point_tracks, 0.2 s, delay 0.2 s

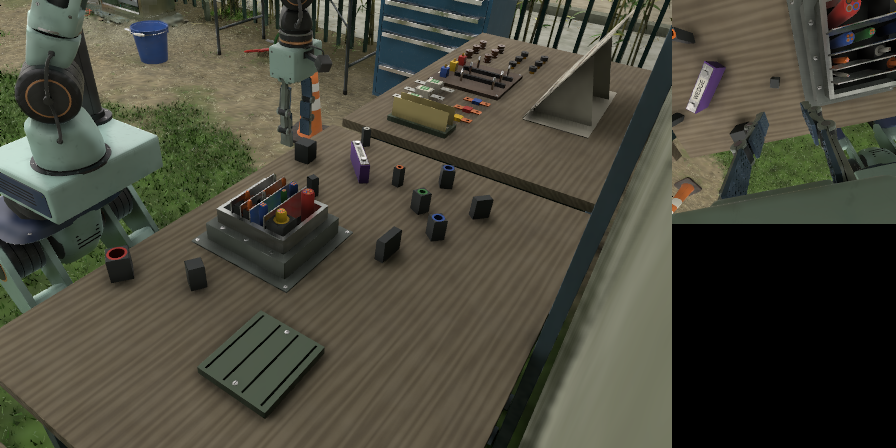R -83 -198 1093, -4 80 60, -54 48 -69, 54. Base. Camera 660, 5 -80 -60
0: (295.2, 73.8, 1.022)
1: (305.6, 122.9, 1.119)
2: (284.8, 135.7, 1.068)
base: (0.000, 0.000, 0.000)

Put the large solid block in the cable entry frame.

0: (301.3, 58.9, 1.107)
1: (310.4, 105.5, 1.205)
2: (291.8, 116.8, 1.153)
